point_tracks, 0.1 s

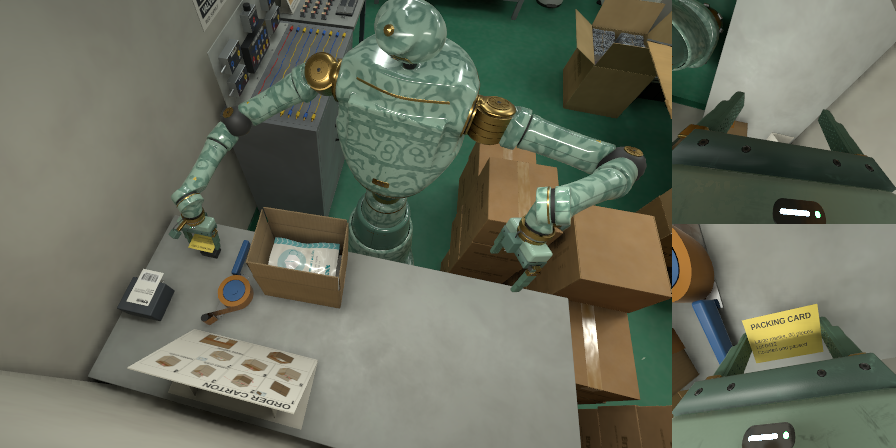R -458 66 1192, -4 68 74, -97 -20 12, 89. L 414 106 836, -10 68 72, 11 73 -68, 104. Base. Camera 1148, -2 -49 -87
0: (194.2, 218.2, 1.103)
1: (217.8, 245.1, 1.185)
2: (188.7, 238.7, 1.198)
10: (530.1, 234.0, 0.749)
11: (517.0, 288.4, 0.794)
12: (494.2, 246.8, 0.878)
base: (0.000, 0.000, 0.000)

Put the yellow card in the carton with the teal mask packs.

0: (194.2, 218.1, 1.104)
1: (217.3, 244.9, 1.185)
2: (189.2, 238.7, 1.199)
10: (530.0, 234.1, 0.749)
11: (516.9, 288.5, 0.794)
12: (494.1, 246.9, 0.878)
